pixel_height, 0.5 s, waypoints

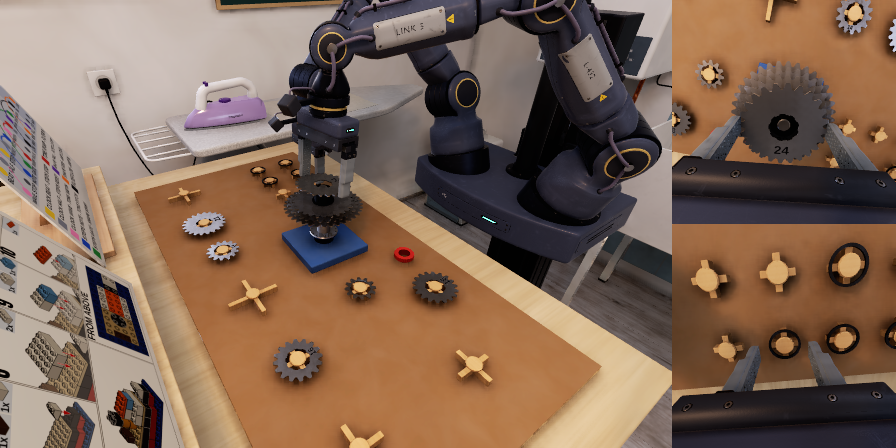R -59 427 857, 0 100 1, -56 -1 83, 56. L -22 319 615, -7 99 -7, -67 1 74, 99. Base. Camera 482, 0 56 83, 100 0 0

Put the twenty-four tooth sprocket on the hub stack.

R312175048499499499500 L323181157501500500490 B500500500
